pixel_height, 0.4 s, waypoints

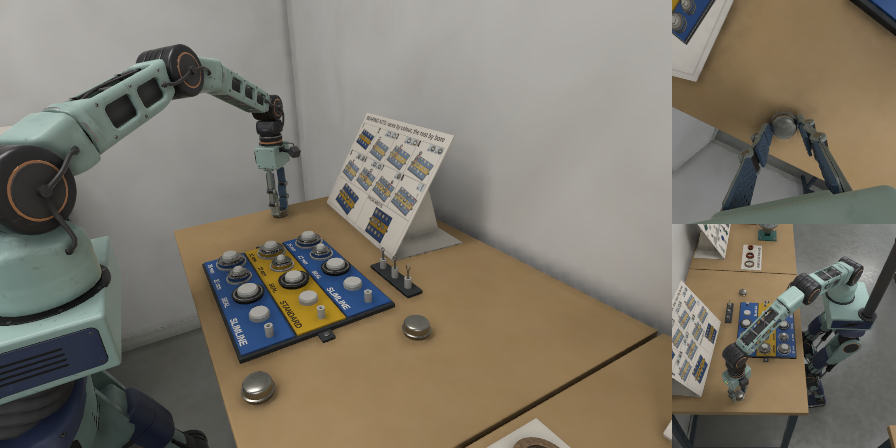R -193 415 1102, 0 100 0, -32 0 -95, 44. Base. Camera 435, -2 40 91, 100 6 0

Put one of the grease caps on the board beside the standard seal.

R278201029500501500489 B500500500
